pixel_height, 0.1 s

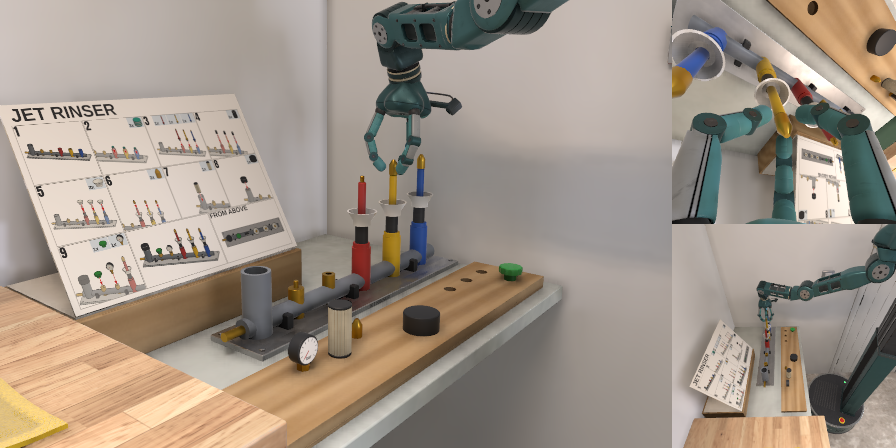R 107 183 1148, -14 96 -22, -54 -26 -80, 29, tips 0 -23 152, 19 11 153, -19 11 152. Base. Camera 382, 0 25 97, 100 0 0

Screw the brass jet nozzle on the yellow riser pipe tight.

R393164199501440501499t500500500i500500500m500500500 B500500500
